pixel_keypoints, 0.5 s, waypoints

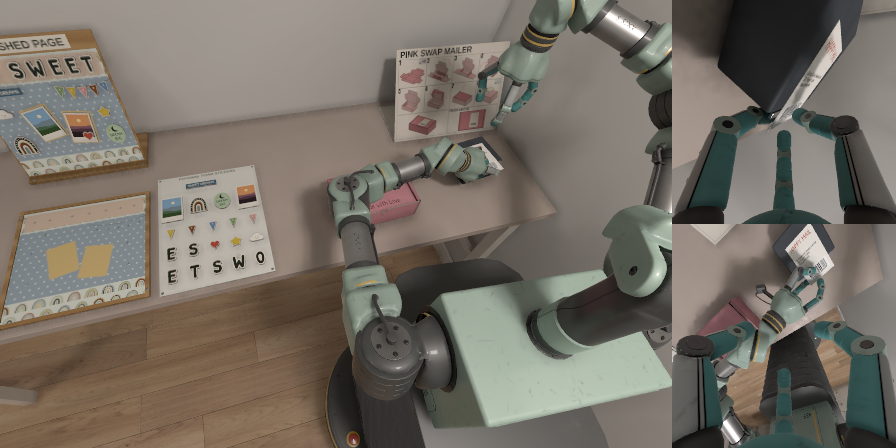R 371 -268 773, -7 52 85, 66 67 -35, 76, tips 0 -46 147, 40 23 147, -40 23 147. L 448 -164 1003, 74 3 67, -6 -99 11, 24, tips 0 20 147, 17 -10 147, -18 -10 147. Base. Camera 822, 7 -52 -85

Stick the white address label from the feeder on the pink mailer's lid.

R688252499641308501678343498t500500500i500500500m499499500 L629408502648411501649423503t500490500i491505500m507505500 B500500500
